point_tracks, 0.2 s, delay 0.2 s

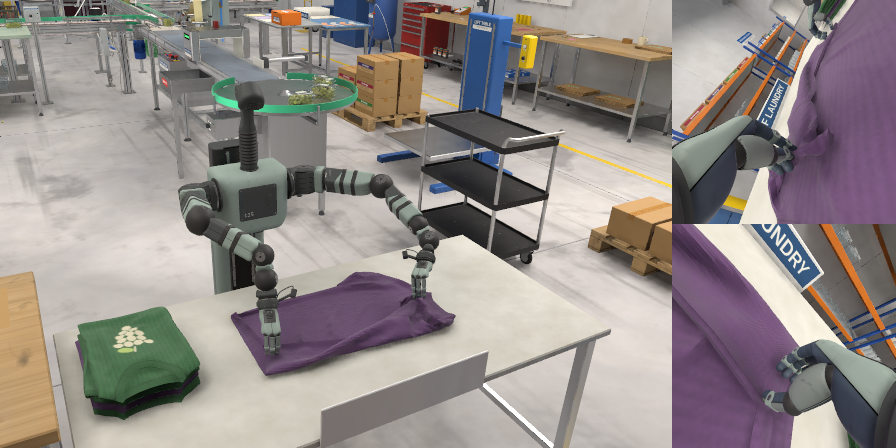R -182 364 1783, -4 90 43, 20 43 -88, 30, tips 13 18 104, 17 61 105, 3 60 105, -10 61 102. L 268 236 1997, -3 100 4, 36 -3 93, 0, tips 11 -44 103, 19 -47 107, 4 -31 101, -11 -38 102. Base. Camera 1925, 2 -90 -43
0: (272.9, 312.3, 1.732)
1: (272.4, 341.2, 1.805)
2: (274.2, 351.5, 1.762)
3: (0.013, 0.018, 0.104)
4: (0.017, 0.061, 0.105)
5: (0.003, 0.060, 0.105)
6: (-0.010, 0.061, 0.102)
10: (417.4, 258.3, 1.992)
11: (416.7, 294.0, 2.006)
12: (415.3, 294.8, 1.988)
13: (0.011, -0.044, 0.103)
14: (0.019, -0.047, 0.107)
15: (0.004, -0.031, 0.101)
16: (-0.011, -0.038, 0.102)
base: (0.000, 0.000, 0.000)

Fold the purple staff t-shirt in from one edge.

0: (272.8, 313.3, 1.733)
1: (272.3, 342.7, 1.804)
2: (273.9, 351.8, 1.766)
3: (0.013, 0.022, 0.104)
4: (0.017, 0.057, 0.105)
5: (0.003, 0.056, 0.105)
6: (-0.010, 0.057, 0.102)
10: (417.4, 258.2, 1.992)
11: (416.7, 293.9, 2.007)
12: (415.3, 294.7, 1.988)
13: (0.017, -0.071, 0.087)
14: (0.016, -0.024, 0.096)
15: (0.005, -0.029, 0.100)
